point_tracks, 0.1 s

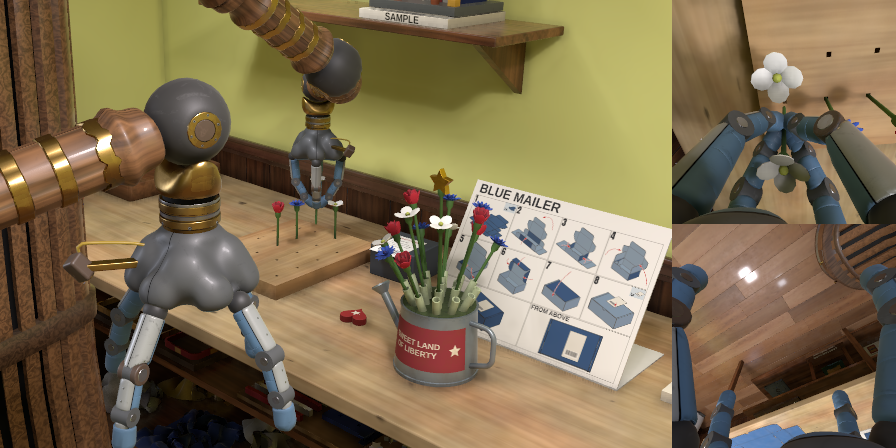R -147 169 970, -2 94 34, 49 -28 82, 195, tips 0 -110 179, 109 0 179, 0 109 179, -109 0 179. L -46 -57 2239, -2 95 31, -3 31 -95, 0, tips 0 10 179, 10 0 179, 0 -10 179, -11 0 178. Camera 816, 2 -94 -34
0: (191.3, 278.8, 0.930)
1: (124.9, 432.6, 0.881)
2: (252.7, 344.2, 1.059)
3: (0.000, -0.110, 0.179)
4: (0.109, 0.000, 0.179)
5: (0.000, 0.109, 0.179)
6: (-0.109, 0.000, 0.179)
10: (316.5, 151.2, 2.201)
11: (315.6, 200.7, 2.230)
12: (316.0, 198.3, 2.249)
13: (0.000, 0.010, 0.179)
14: (0.010, 0.000, 0.179)
15: (0.000, -0.010, 0.179)
16: (-0.011, 0.000, 0.178)

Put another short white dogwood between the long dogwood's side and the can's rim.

0: (191.2, 278.7, 0.930)
1: (125.0, 432.5, 0.881)
2: (252.8, 344.0, 1.059)
10: (316.5, 149.7, 2.196)
11: (315.4, 199.3, 2.226)
12: (315.8, 196.8, 2.244)
13: (0.000, 0.004, 0.176)
14: (0.004, 0.000, 0.175)
15: (-0.001, 0.001, 0.173)
16: (-0.002, 0.000, 0.174)
